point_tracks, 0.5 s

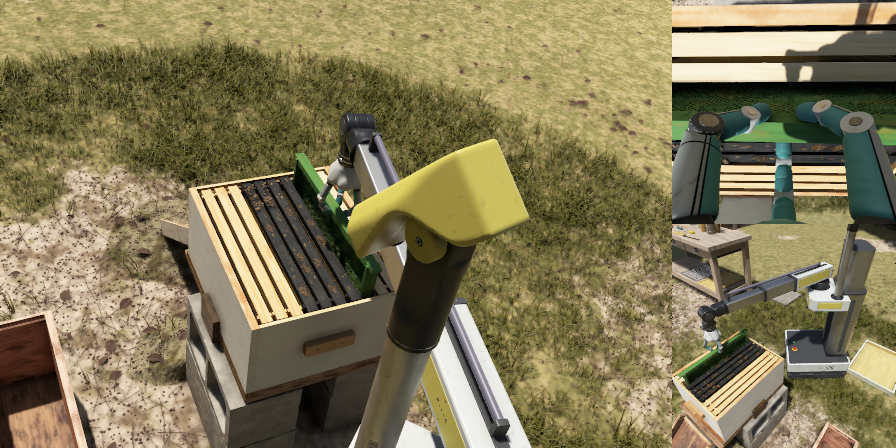R 5 -42 1791, -18 73 65, -11 65 -76, 33, tips 0 -23 146, 20 11 145, -24 13 147. Camera 1894, 14 -74 -66
0: (345.9, 169.7, 1.713)
1: (338.0, 200.1, 1.811)
2: (335.9, 213.2, 1.771)
3: (0.000, -0.023, 0.146)
4: (0.020, 0.011, 0.145)
5: (-0.024, 0.013, 0.147)

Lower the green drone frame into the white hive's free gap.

0: (344.3, 177.7, 1.729)
1: (336.2, 209.2, 1.822)
2: (334.7, 218.7, 1.792)
3: (0.000, -0.020, 0.144)
4: (0.015, 0.010, 0.143)
5: (-0.015, 0.008, 0.143)
